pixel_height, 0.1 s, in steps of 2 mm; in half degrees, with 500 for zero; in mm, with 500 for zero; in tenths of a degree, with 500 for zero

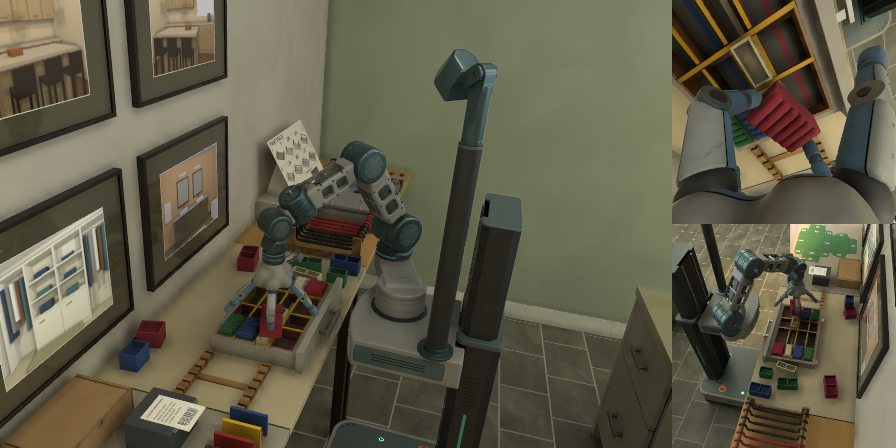R -113 847 1275, -1 100 0, 5 0 -100, 86, tips 0 -52 157, 115 0 146, 0 53 158, -115 0 145. Base. Camera 1749, 3 41 91, 100 -7 0

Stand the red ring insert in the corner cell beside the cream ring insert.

R281313451500519499485t500503500i500500500m500496500r500500500 B500500500
